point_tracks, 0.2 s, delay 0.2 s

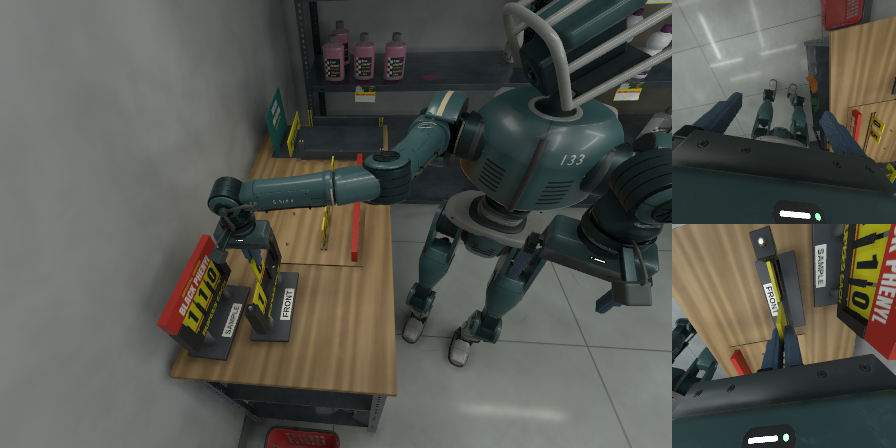R -194 85 742, 5 65 76, -100 -1 8, 4. L 341 97 477, 5 65 76, -87 -35 36, 110. Base. Camera 863, -5 -65 -76
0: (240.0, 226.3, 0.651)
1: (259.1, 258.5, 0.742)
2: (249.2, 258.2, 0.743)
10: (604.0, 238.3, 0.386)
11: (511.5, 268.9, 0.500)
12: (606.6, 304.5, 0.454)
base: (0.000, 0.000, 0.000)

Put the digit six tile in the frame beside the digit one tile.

0: (241.5, 226.5, 0.656)
1: (259.4, 258.4, 0.747)
2: (251.2, 258.3, 0.748)
10: (604.0, 238.4, 0.386)
11: (511.6, 269.1, 0.501)
12: (606.6, 304.6, 0.454)
